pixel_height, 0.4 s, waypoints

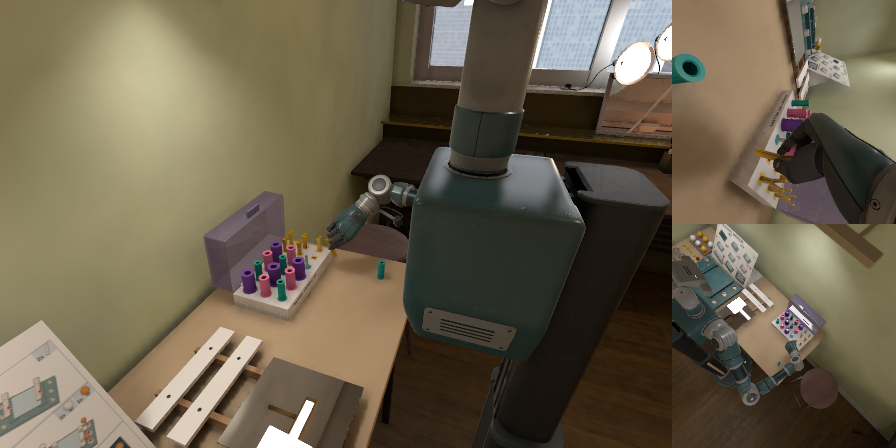R -13 594 915, -61 76 24, -36 0 -93, 0, tips 15 36 124, 16 55 126, 7 44 67, -10 42 59, -21 40 53. Base. Camera 687, 0 49 87, 100 1 0

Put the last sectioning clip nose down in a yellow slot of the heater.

R316243096511500531500t500506499i501494498m500500500r500501500l500500500 B500500500
